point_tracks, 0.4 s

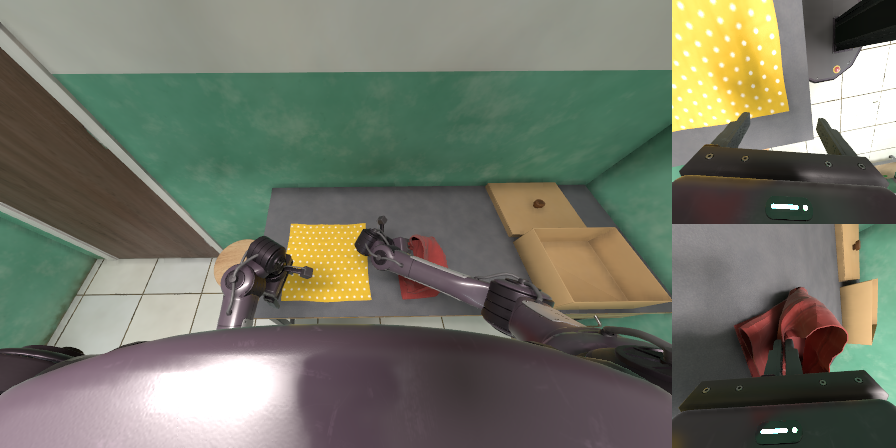R 255 104 790, 77 24 60, 64 -29 -71, 4. L -158 190 669, -2 59 81, -25 78 -57, 96. Base. Head 0 58. Camera 772, 0 -53 -85
0: (386.0, 246.5, 0.718)
1: (404.5, 253.1, 0.798)
2: (410.4, 251.7, 0.781)
10: (273.9, 269.9, 0.572)
11: (274.1, 306.0, 0.636)
12: (289.1, 269.2, 0.702)
base: (0.000, 0.000, 0.000)
head: (0.000, 1.013)

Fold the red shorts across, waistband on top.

0: (383.8, 246.6, 0.719)
1: (402.7, 253.2, 0.798)
2: (408.1, 251.9, 0.783)
10: (273.8, 270.0, 0.572)
11: (274.0, 306.0, 0.636)
12: (289.1, 269.3, 0.702)
